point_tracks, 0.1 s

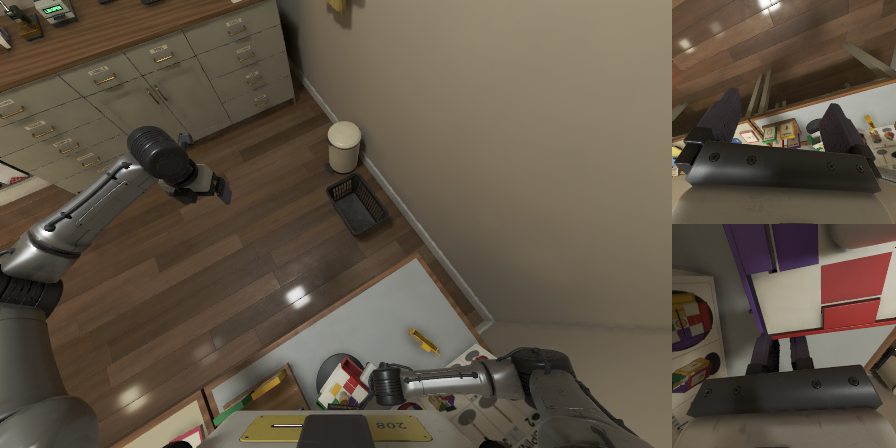R 109 480 738, -12 49 87, -78 -58 22, 16. L -326 -70 605, 0 35 94, 100 0 0, 94. Base. Camera 984, 0 -35 -94
0: (381.7, 382.6, 0.635)
1: (375.3, 383.5, 0.734)
2: (365.8, 374.9, 0.742)
10: (176.1, 168.4, 0.493)
11: (228.2, 195.3, 0.605)
12: (182.9, 195.4, 0.605)
base: (0.000, 0.000, 0.000)

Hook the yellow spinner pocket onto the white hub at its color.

0: (386.7, 381.1, 0.614)
1: (381.4, 383.9, 0.713)
2: (367.8, 371.8, 0.724)
10: (176.1, 168.4, 0.493)
11: (228.3, 195.3, 0.605)
12: (183.0, 195.4, 0.605)
